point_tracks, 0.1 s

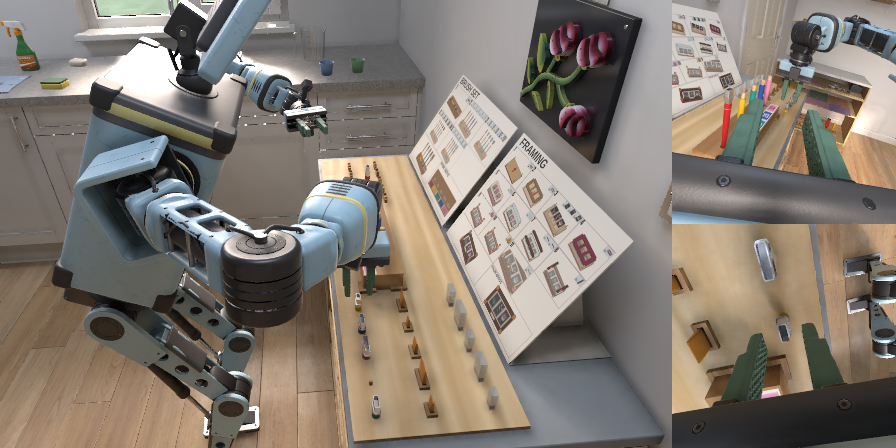R 44 128 971, 2 83 56, -100 6 -5, 33. L -51 -240 1259, 33 48 -81, -94 20 -26, 36. Base. Camera 1559, -2 -83 -55
0: (357.8, 238.5, 0.904)
1: (370.5, 286.8, 0.972)
2: (344.2, 288.5, 0.969)
10: (302.4, 115.4, 1.356)
11: (304.8, 131.2, 1.252)
12: (325.5, 128.1, 1.266)
base: (0.000, 0.000, 0.000)

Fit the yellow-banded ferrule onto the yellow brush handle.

0: (358.3, 240.5, 0.907)
1: (370.9, 288.5, 0.975)
2: (344.6, 290.2, 0.973)
10: (302.5, 115.5, 1.356)
11: (304.9, 131.3, 1.252)
12: (325.5, 128.2, 1.266)
